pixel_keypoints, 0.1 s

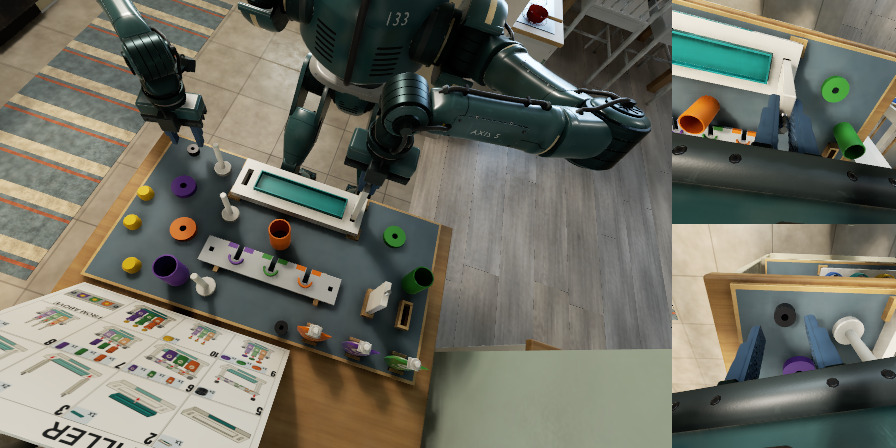R -334 -191 684, -15 39 91, 99 9 12, 44. L 61 -73 587, -14 39 91, 95 32 1, 11. Base. Camera 1416, 14 -39 -91

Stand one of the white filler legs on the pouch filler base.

R333312500 L547389511535447509525442509 B500500500
